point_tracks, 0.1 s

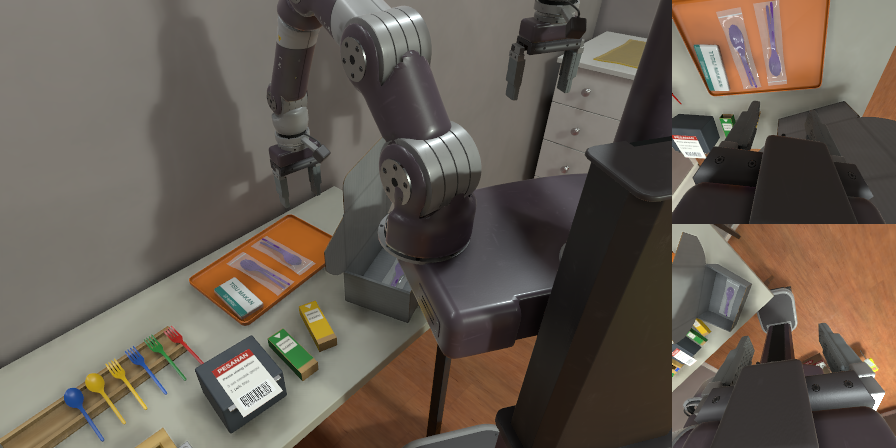R 375 -252 900, 5 79 61, 98 -17 14, 94. L -78 -65 1057, 6 79 60, 84 -37 39, 66. Base. Camera 796, -5 -79 -61
0: (552.0, 19.1, 0.827)
1: (509.1, 91.0, 0.892)
2: (565.7, 83.0, 0.908)
10: (292.8, 144.0, 0.984)
11: (316.3, 186.6, 1.074)
12: (281.6, 200.2, 1.040)
base: (0.000, 0.000, 0.000)

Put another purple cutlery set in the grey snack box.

0: (552.0, 19.1, 0.827)
1: (509.0, 91.0, 0.892)
2: (565.7, 83.0, 0.908)
10: (285.0, 163.2, 1.020)
11: (306.4, 201.9, 1.114)
12: (275.0, 217.3, 1.072)
